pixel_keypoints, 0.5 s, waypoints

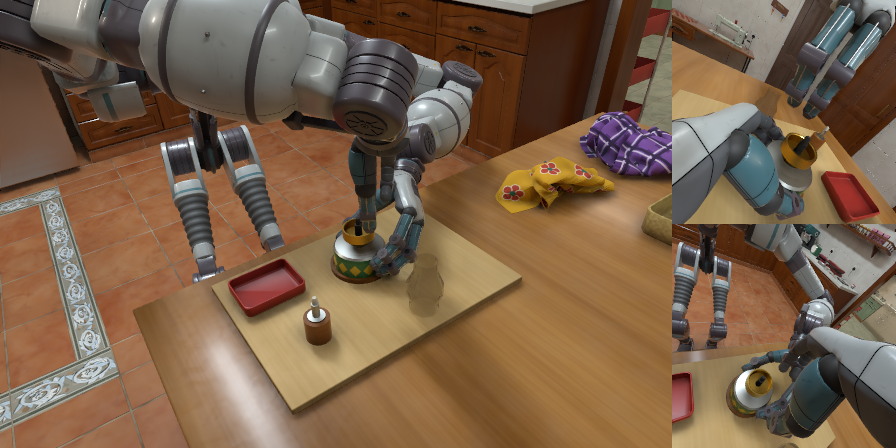R 59 -30 755, 5 82 57, 23 -56 80, 66, tips 21 15 153, 34 101 154, 9 101 154. L 46 41 852, -70 70 -11, -55 -44 71, 84, tips 22 -7 153, 30 -111 154, 6 -112 154. Base. Camera 1388, -7 -82 -57

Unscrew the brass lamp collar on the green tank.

R516369550496485570542457525t500500500i500500500 L572463500511517494540553507t498483499i499511501m500507500 B500500500
